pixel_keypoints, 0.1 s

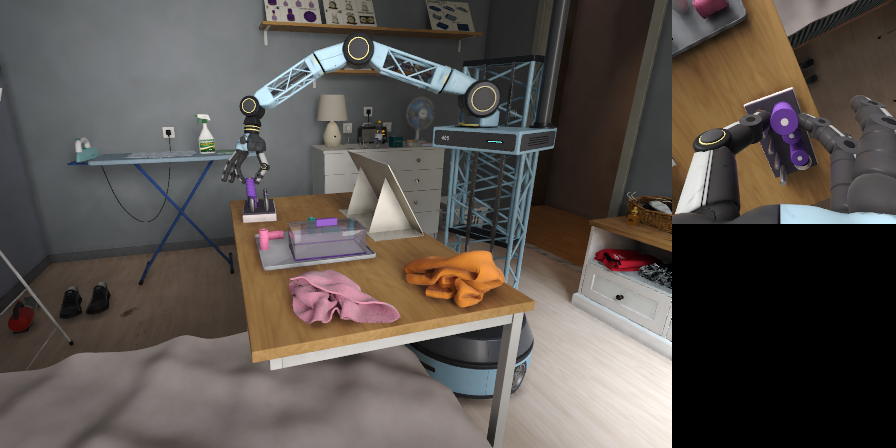R -343 -182 1525, -5 100 6, -98 -6 18, 32, tips 0 -28 175, 30 95 176, 0 27 178, -30 94 177. Base. Camera 1223, 0 -95 -30

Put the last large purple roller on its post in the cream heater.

R415387500418432501410432499t500512496i500500500m500481494r500500500 B500500500
